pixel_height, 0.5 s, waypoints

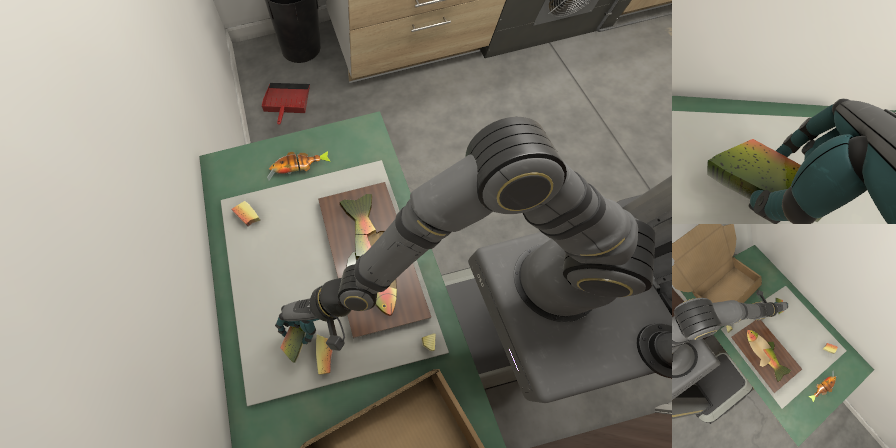R -139 767 78, -17 87 -46, -94 -1 33, 20, tips 13 16 104, 13 61 105, 5 38 53. Base. Camera 838, -6 92 39, 100 7 0

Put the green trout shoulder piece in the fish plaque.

R314316078501580500485t501514497i501486497m500500501 B501500500
